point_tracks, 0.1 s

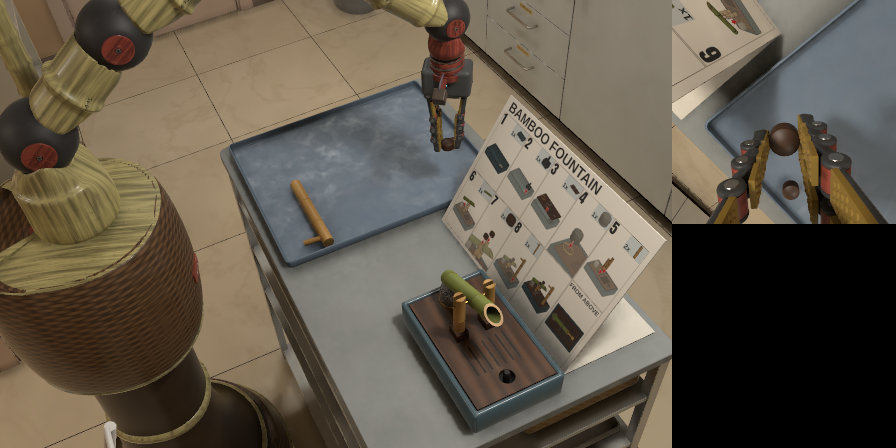R 227 -175 1512, 12 68 72, -97 -9 24, 25. Base. Camera 1135, -12 -69 -72
0: (446.3, 89.2, 1.425)
1: (457.9, 137.7, 1.506)
2: (435.8, 136.3, 1.517)
base: (0.000, 0.000, 0.000)

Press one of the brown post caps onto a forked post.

0: (453.0, 100.0, 1.369)
1: (461.4, 150.5, 1.450)
2: (443.7, 147.8, 1.461)
